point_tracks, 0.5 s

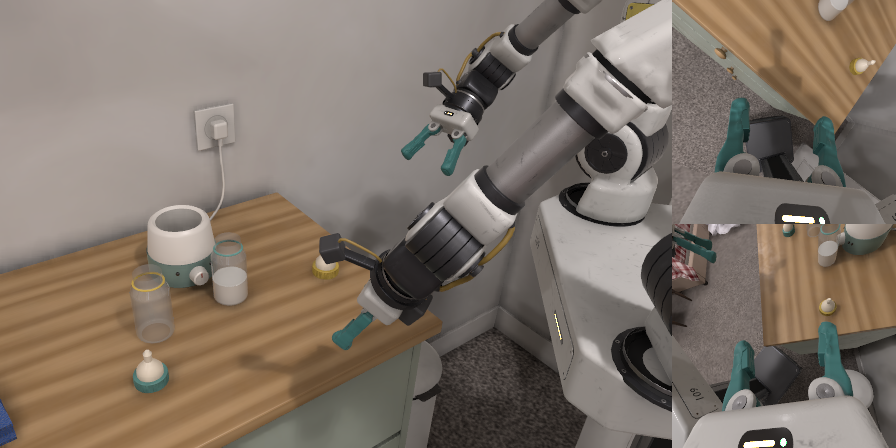R 151 -107 984, -58 81 -12, -65 -37 67, 72. L 30 111 742, -41 49 77, 47 -61 64, 72. Camera 1531, 4 -85 -53
0: (467.3, 101.0, 0.998)
1: (448.5, 166.6, 0.953)
2: (406.4, 150.1, 1.015)
10: (407.7, 270.9, 0.649)
11: (374.7, 287.4, 0.771)
12: (341.6, 339.8, 0.712)

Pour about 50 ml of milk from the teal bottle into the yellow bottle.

0: (455.5, 118.6, 1.009)
1: (423.9, 158.8, 0.929)
2: (399.1, 170.7, 1.015)
10: (315.8, 245.6, 0.697)
11: (280.3, 274.5, 0.806)
12: (238.7, 307.9, 0.733)
